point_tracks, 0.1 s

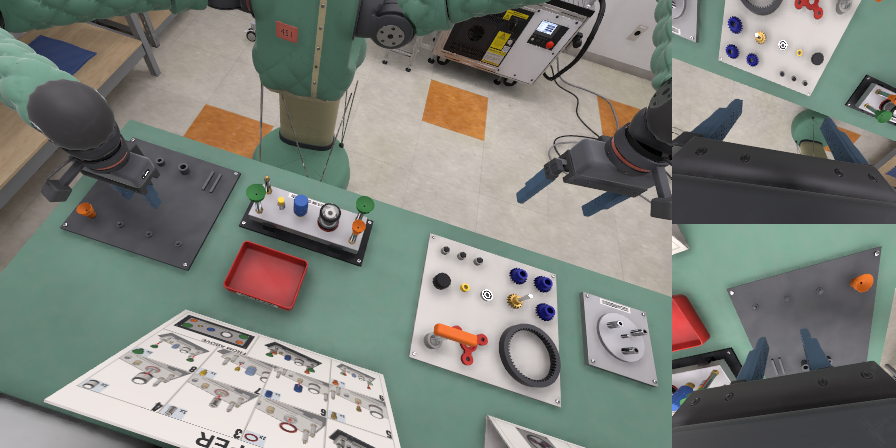R -372 -52 597, -13 43 89, -95 -32 2, 45. L 375 -38 530, -14 43 89, -98 -18 -6, 110. Base. Camera 678, 13 -43 -89
0: (107.5, 156.8, 0.490)
1: (156.1, 201.4, 0.597)
2: (124.0, 190.5, 0.598)
10: (624.7, 156.7, 0.423)
11: (520.2, 193.5, 0.526)
12: (592.4, 207.9, 0.533)
base: (0.000, 0.000, 0.000)

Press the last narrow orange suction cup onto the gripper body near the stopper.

0: (74.7, 154.7, 0.493)
1: (128.7, 199.4, 0.600)
2: (96.8, 188.5, 0.601)
10: (624.7, 156.8, 0.423)
11: (520.3, 193.7, 0.526)
12: (592.5, 208.0, 0.534)
